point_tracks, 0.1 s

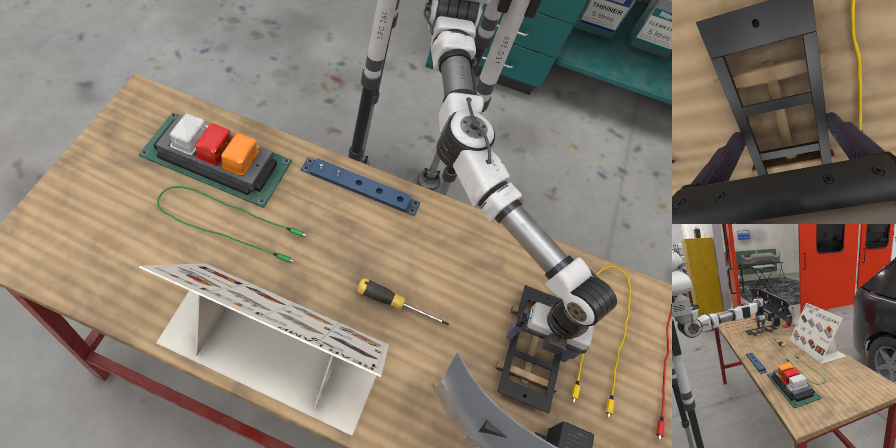R 409 244 1150, -9 51 86, 92 37 -13, 103. Base. Camera 1106, 8 -51 -86
0: (562.6, 322.1, 1.047)
1: (507.9, 331.4, 1.157)
2: (566.7, 355.5, 1.142)
base: (0.000, 0.000, 0.000)

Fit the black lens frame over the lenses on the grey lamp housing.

0: (564.1, 320.7, 1.041)
1: (509.9, 330.5, 1.151)
2: (567.3, 354.0, 1.136)
